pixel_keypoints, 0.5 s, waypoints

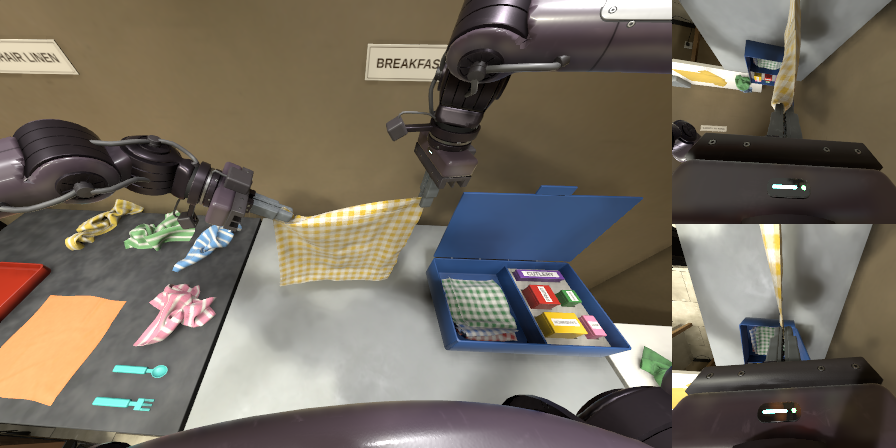R 175 -49 444, 0 66 75, -12 -74 66, 2. L -97 -20 425, 82 30 49, -12 -74 66, 2. Base. Head -5 48. Camera 677, 0 -67 -75

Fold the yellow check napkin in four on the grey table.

R609373516588461517585453508 L382443515449474509449483518 B500500499
